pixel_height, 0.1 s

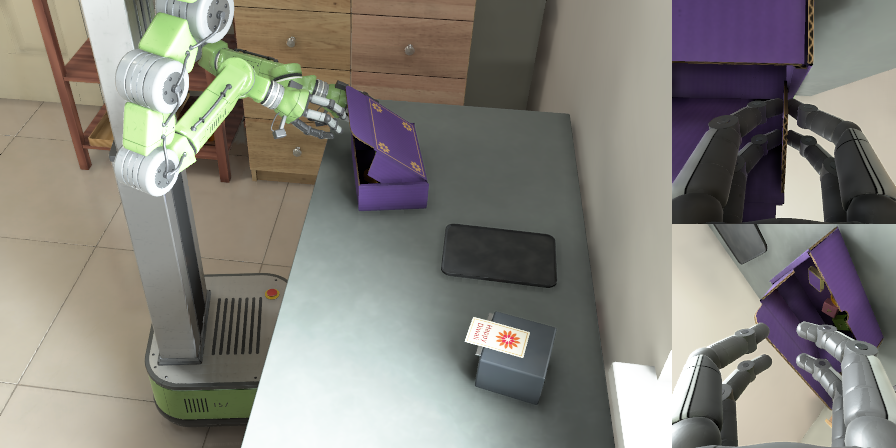R -12 991 1471, 84 54 7, -48 69 54, 26, tips 18 -21 146, 18 21 146, -18 21 146, -18 -21 146. L 93 1092 1666, 89 46 4, -5 0 100, 0, tips 18 7 146, 18 -6 146, -18 -7 146, -18 7 146. Base. Camera 1208, -1 66 75, 100 1 0

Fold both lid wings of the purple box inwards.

R338112228463478502501t500500500i500500500m500500500r500499500 L375114114500500500500t500487494i500516492m500518490r500482491 B500500500
